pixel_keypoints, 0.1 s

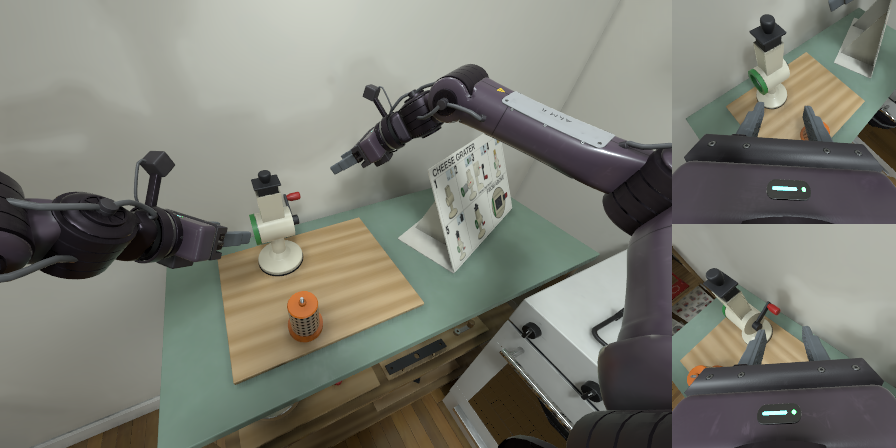R 14 -145 632, -70 27 66, 42 -60 69, 52. L -186 15 463, 29 2 96, 93 25 -29, 56. Base. Camera 599, 0 -75 -66

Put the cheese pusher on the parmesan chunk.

R555373507509417519522398514 L330513500 B500500500
